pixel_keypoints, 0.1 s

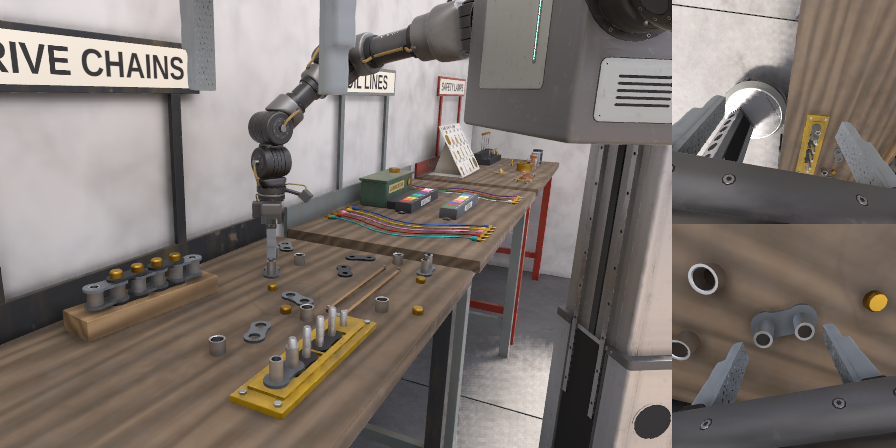R -156 57 1258, -3 97 25, 11 25 -96, 75. L -52 -104 363, -2 97 25, -83 -16 53, 110. Base. Camera 440, 3 -97 -25

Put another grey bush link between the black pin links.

R435461500435526500435543500 L423080499 B500500500
